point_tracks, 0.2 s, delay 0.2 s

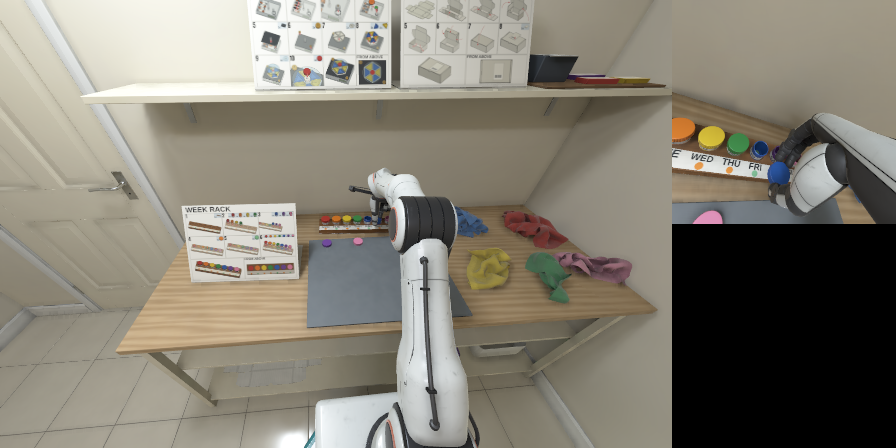R 190 -27 1051, 1 78 63, 36 -59 73, 37, tips 21 36 177, 33 94 178, 9 94 178, -14 60 80, -31 60 72. Base. Camera 736, 0 -78 -63
0: (378.5, 195.2, 0.976)
1: (374.1, 220.6, 1.030)
2: (376.8, 213.8, 1.071)
3: (0.021, 0.036, 0.177)
4: (0.033, 0.094, 0.178)
5: (0.009, 0.094, 0.178)
6: (-0.014, 0.060, 0.080)
7: (-0.031, 0.060, 0.072)
base: (0.000, 0.000, 0.000)

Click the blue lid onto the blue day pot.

0: (371.2, 186.0, 1.003)
1: (368.0, 210.5, 1.062)
2: (369.3, 205.6, 1.094)
3: (0.022, 0.043, 0.176)
4: (0.033, 0.091, 0.177)
5: (0.009, 0.091, 0.176)
6: (-0.014, 0.061, 0.079)
